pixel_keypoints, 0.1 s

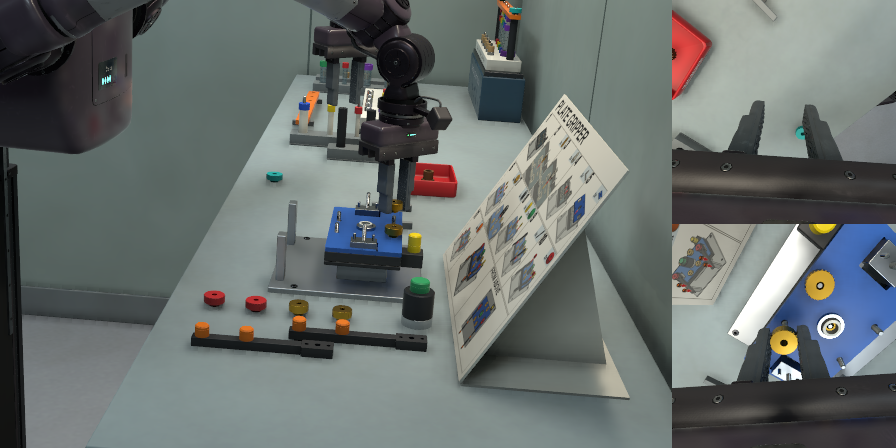R 85 -31 1461, -6 95 31, -80 15 -59, 24. L 13 -220 1749, -6 95 32, -83 13 -55, 36. Base. Camera 525, 6 -95 -32

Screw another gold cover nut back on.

R563346500562466495551468504 L511207500
